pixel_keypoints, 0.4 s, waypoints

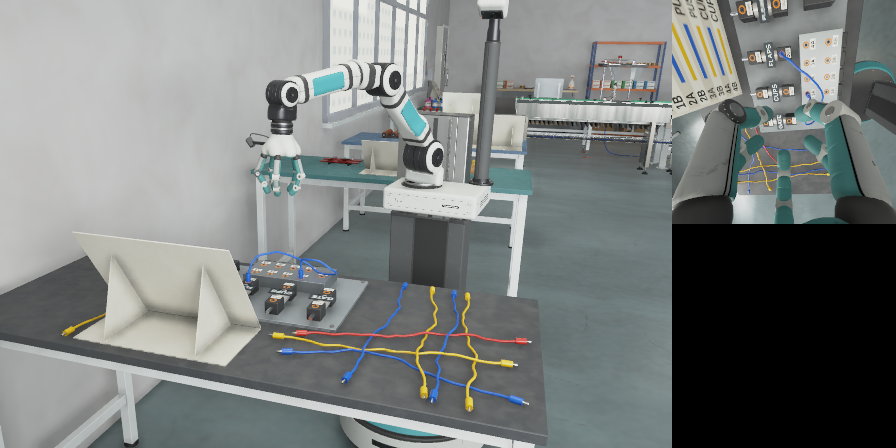R -151 -96 1536, -5 97 25, 98 -1 21, 53, tips 0 -34 147, 33 -11 147, 20 28 147, -20 28 147, -33 -11 147. Base. Camera 1499, 1 -96 -29

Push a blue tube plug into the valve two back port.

R445380500432446500456446499t500500500i500500500m500500500r500500500l500500500 B481548500
